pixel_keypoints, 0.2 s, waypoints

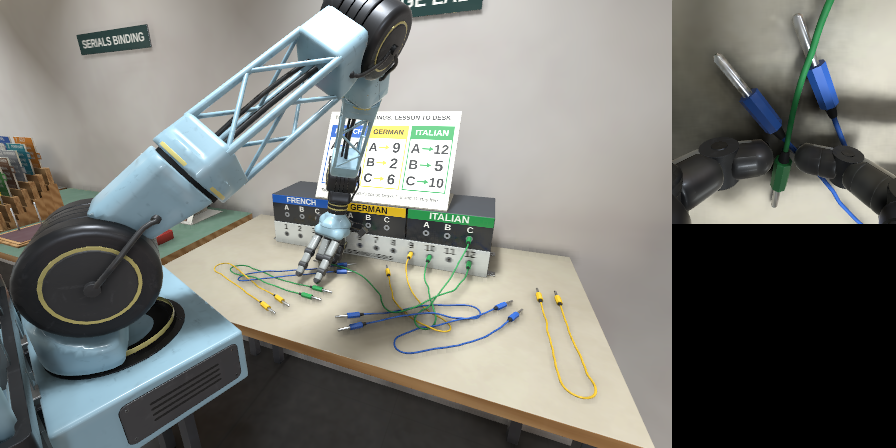R -19 128 1042, -13 94 33, -48 23 -85, 15, tips 0 -20 158, 30 125 157, 0 18 160, -30 124 157. Base. Camera 501, -2 -93 -36

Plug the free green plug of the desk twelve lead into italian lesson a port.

R499506499496558496491561503t500504500i500500500m500496500r500500500 B500500500
